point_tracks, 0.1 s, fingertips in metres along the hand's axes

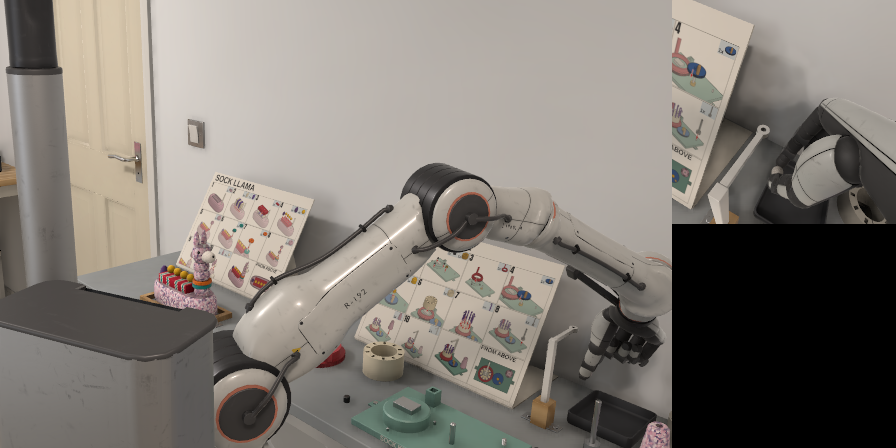R 484 270 1339, -29 84 47, 62 -20 75, 2, tips 22 49 177, 22 83 179, 9 62 98, -14 58 87, -30 57 79. Base. Camera 1552, 3 -96 -29
0: (620.1, 316.6, 1.283)
1: (587.7, 367.5, 1.331)
2: (591.8, 363.4, 1.348)
3 thumb: (0.022, 0.049, 0.177)
4 index: (0.022, 0.083, 0.179)
5 middle: (0.009, 0.062, 0.098)
6 ring: (-0.014, 0.058, 0.087)
7 little: (-0.030, 0.057, 0.079)
base: (0.000, 0.000, 0.000)

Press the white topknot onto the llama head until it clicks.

0: (627.6, 292.1, 1.262)
1: (594.5, 344.7, 1.310)
2: (598.1, 341.2, 1.325)
3 thumb: (0.022, 0.054, 0.176)
4 index: (0.023, 0.078, 0.177)
7 little: (-0.029, 0.057, 0.079)
